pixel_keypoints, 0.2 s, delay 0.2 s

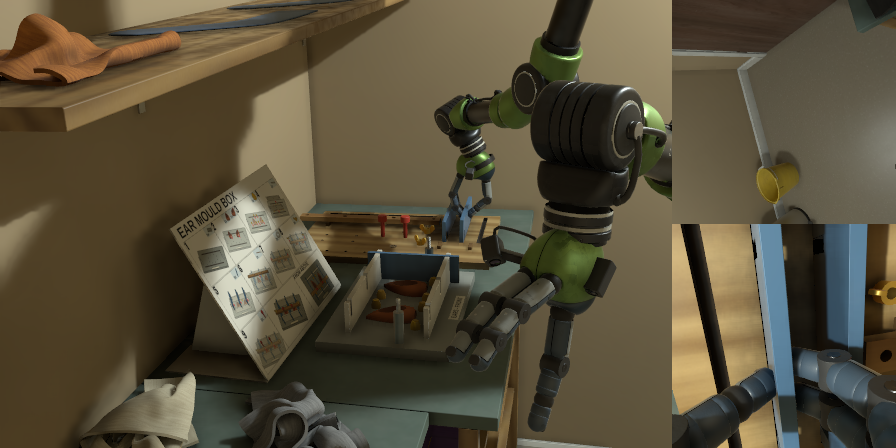R 314 -32 2037, -14 92 36, -96 -22 18, 3, tips 0 -11 144, 12 9 146, -12 9 146. L 147 137 722, -48 84 -25, 53 51 68, 126, tips 0 75 145, 12 -74 147, -12 -74 147. Base. Camera 690, -5 -95 -31

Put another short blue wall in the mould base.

R638373482630444485624442484t500523487i500481491m500481491 L727560500701782500634685500 B500500500
